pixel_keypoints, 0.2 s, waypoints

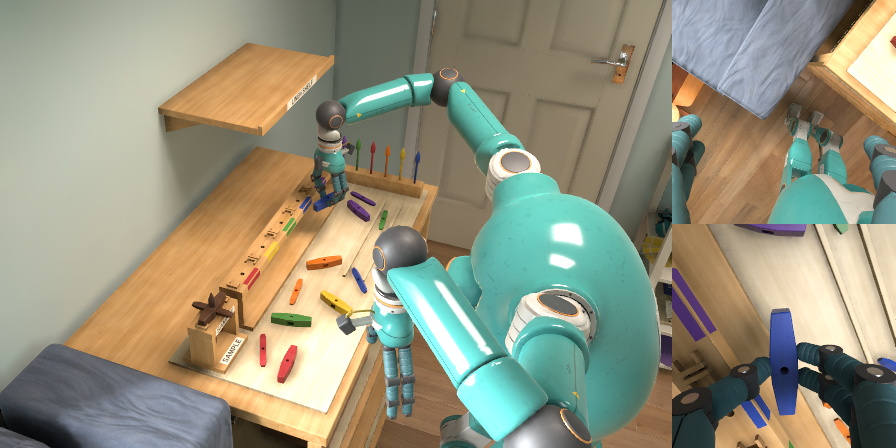R -20 -71 1680, -3 80 60, 72 44 -54, 17, tips 0 -17 145, 12 17 147, -12 17 147. L 77 227 1007, -4 81 59, -23 -58 78, 126, tips 0 75 145, 12 -74 147, -12 -74 147. Base. Camera 1063, 4 -81 -59

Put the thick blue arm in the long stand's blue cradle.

R474383490471440488478444495t500513495i500488496m500490497 L555633500 B500500500
